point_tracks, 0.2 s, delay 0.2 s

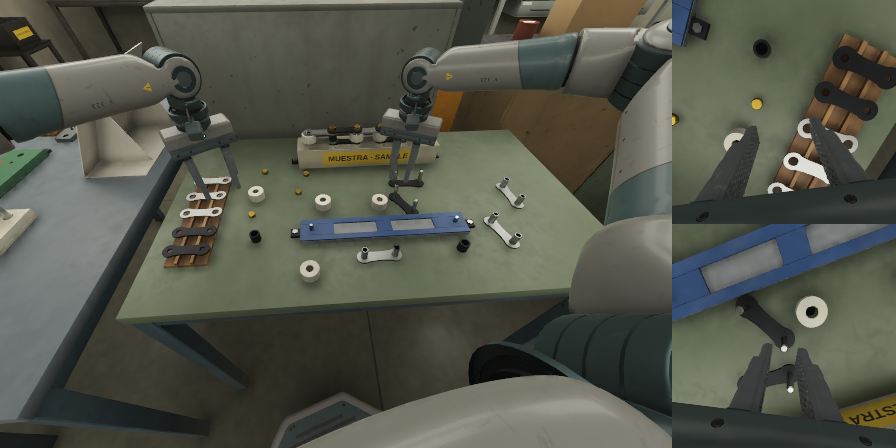R 175 -134 712, 0 66 75, -91 -30 27, 29. L -281 -87 639, 0 66 75, -81 44 -39, 63. Camera 533, 0 -66 -75
0: (407.6, 134.2, 0.622)
1: (407.4, 176.4, 0.706)
2: (389.8, 171.9, 0.719)
10: (202.3, 144.5, 0.548)
11: (204.1, 194.3, 0.623)
12: (237.0, 181.3, 0.655)

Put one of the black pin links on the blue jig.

0: (404.5, 148.3, 0.652)
1: (404.7, 187.2, 0.736)
2: (387.8, 182.7, 0.749)
10: (202.4, 144.4, 0.549)
11: (204.1, 194.2, 0.623)
12: (237.0, 181.4, 0.655)
